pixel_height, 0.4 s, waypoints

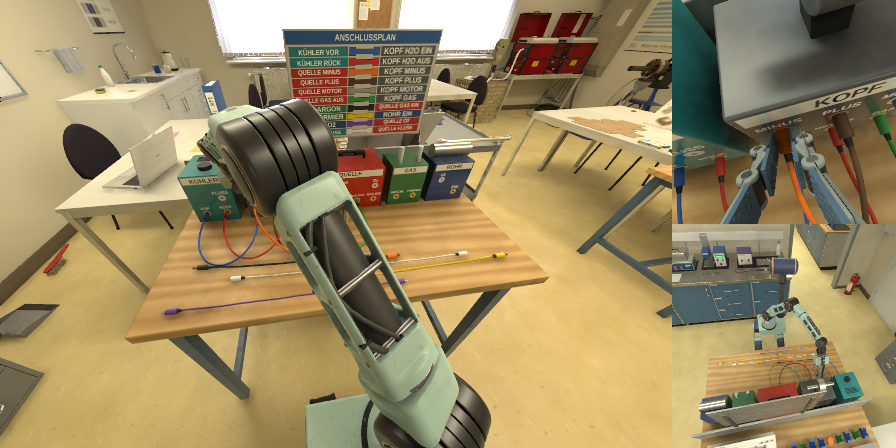R -280 428 641, -9 82 56, 99 1 14, 16. Base. Head -9 41. Camera 547, 0 66 75, 100 0 0

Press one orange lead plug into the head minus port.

R254193120501500500511 B500500500 E501500
